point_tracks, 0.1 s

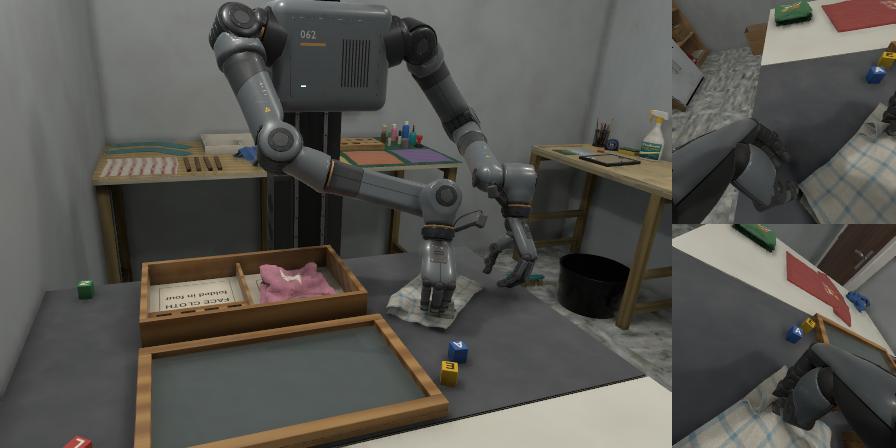R 210 169 1021, -2 87 50, -14 49 -86, 0, tips 16 33 123, 23 46 123, 6 46 124, -13 48 121. L 363 116 1135, -51 78 35, -59 -62 53, 26, tips 17 -25 123, 25 -68 124, 6 -68 125, -15 -69 121. Base. Camera 541, 4 -93 -36
0: (446.0, 256.8, 0.961)
1: (438.1, 302.7, 1.030)
2: (438.5, 308.9, 1.012)
3: (0.016, 0.033, 0.123)
4: (0.023, 0.046, 0.123)
5: (0.006, 0.046, 0.124)
6: (-0.013, 0.048, 0.121)
10: (529.6, 232.8, 1.093)
11: (487.8, 267.2, 1.147)
12: (503.2, 281.0, 1.123)
13: (0.017, -0.025, 0.123)
14: (0.025, -0.068, 0.124)
15: (0.006, -0.068, 0.125)
16: (-0.015, -0.069, 0.121)
base: (0.000, 0.000, 0.000)

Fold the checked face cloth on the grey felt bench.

0: (445.7, 256.6, 0.964)
1: (438.2, 303.4, 1.030)
2: (438.3, 309.4, 1.013)
3: (0.020, 0.059, 0.113)
4: (0.022, 0.032, 0.117)
5: (0.006, 0.039, 0.120)
10: (532.7, 228.6, 1.088)
11: (492.9, 265.3, 1.144)
12: (508.5, 278.3, 1.117)
15: (0.006, -0.069, 0.125)
